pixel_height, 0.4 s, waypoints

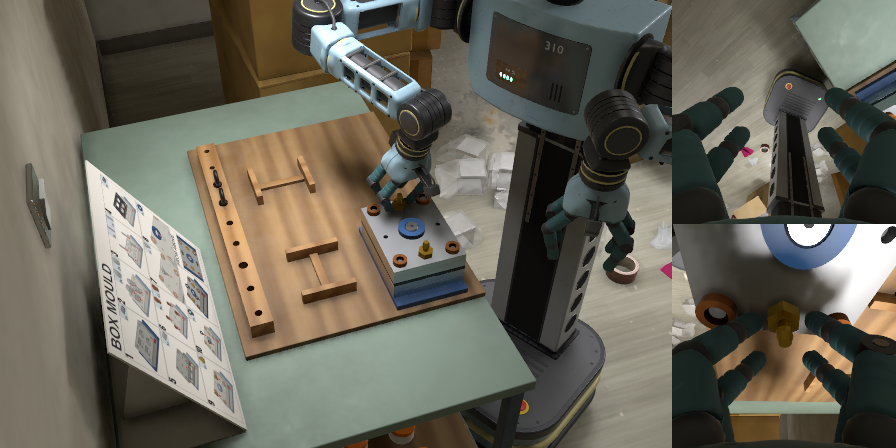R 77 924 1069, -18 96 23, -87 -5 -48, 31, tips 18 -23 131, 19 24 131, -19 24 131, -19 -23 131. L 330 791 783, 0 100 1, -94 0 34, 61, tips 19 39 131, 19 -39 131, -19 -38 131, -19 38 131. Base. Camera 1037, -2 68 73, 100 4 0

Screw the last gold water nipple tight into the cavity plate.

R390198112500390501491t500504500i500494499m500495500r500504500 L582247247500500500501r500500500 B500500500
